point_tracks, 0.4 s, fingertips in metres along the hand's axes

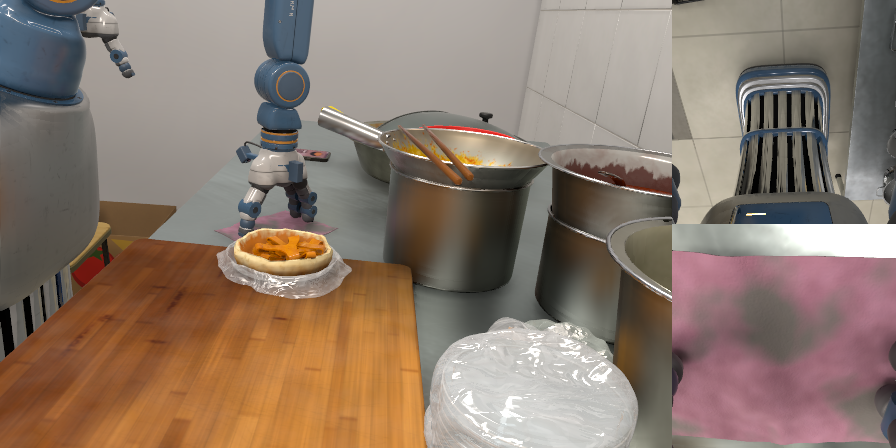R -100 -14 1010, -7 94 33, 65 -21 73, 105, tips 0 -65 117, 15 63 118, -15 63 118. L -497 -325 1240, -8 94 34, 99 10 -5, 115, tips 0 72 116, 15 -71 117, -15 -71 117. Camera 360, 8 -94 -34
0: (278.1, 144.0, 0.970)
1: (246.7, 222.6, 0.964)
2: (300.7, 207.7, 1.056)
3 thumb: (0.000, -0.065, 0.117)
4 index: (0.015, 0.063, 0.118)
5 middle: (-0.015, 0.063, 0.118)
10: (88.4, 2.0, 1.200)
11: (124.0, 67.1, 1.237)
12: (59.9, 61.5, 1.243)
13 thumb: (0.000, 0.072, 0.116)
14 index: (0.015, -0.071, 0.117)
15 middle: (-0.015, -0.071, 0.117)

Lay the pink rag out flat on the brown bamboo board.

0: (277.8, 148.1, 0.972)
1: (246.2, 226.8, 0.966)
2: (301.0, 211.1, 1.059)
3 thumb: (0.000, -0.066, 0.116)
4 index: (0.015, 0.064, 0.118)
5 middle: (-0.015, 0.063, 0.117)
10: (88.4, 2.0, 1.199)
11: (124.1, 67.0, 1.236)
12: (60.0, 61.4, 1.243)
